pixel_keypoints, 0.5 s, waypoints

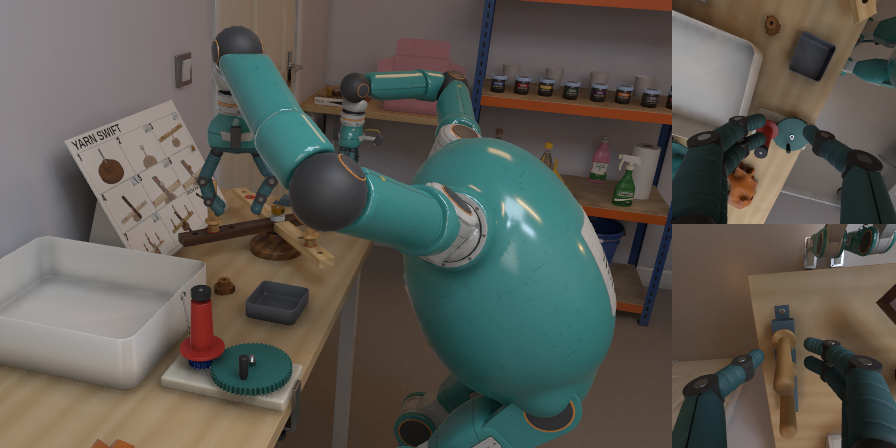R 31 -111 1672, -6 92 38, -26 35 -90, 43, tips 0 -31 145, 12 30 147, -12 30 147. L -155 -31 1034, -6 93 37, 100 3 8, 40, tips 0 30 146, 12 -28 146, -12 -28 147. Base. Camera 617, 6 -92 -38

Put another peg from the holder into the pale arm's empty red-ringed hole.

R513386509514447511507460507t500500500i500500500m500500500 L401358500421470500380468500t500500500i500500500m500500500 B500500500
